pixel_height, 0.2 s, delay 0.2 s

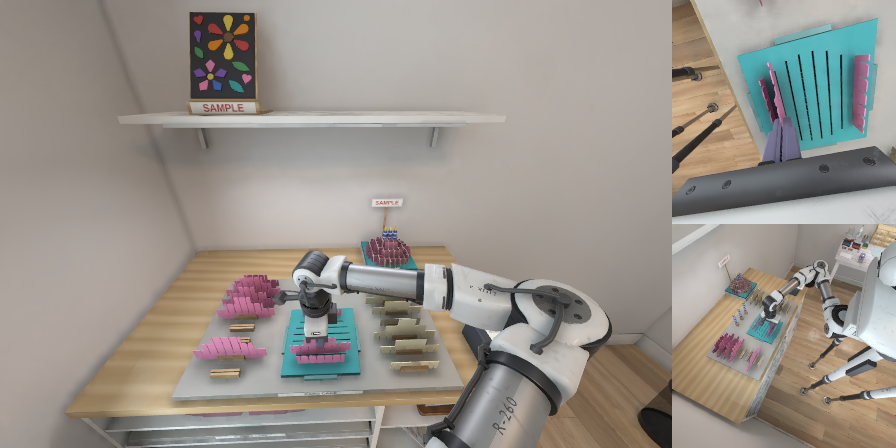R -40 526 347, 3 100 0, -4 0 100, 0. Base. Camera 619, 0 49 87, 100 0 0

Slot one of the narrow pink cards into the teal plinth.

R319340087500500500499 B500500500
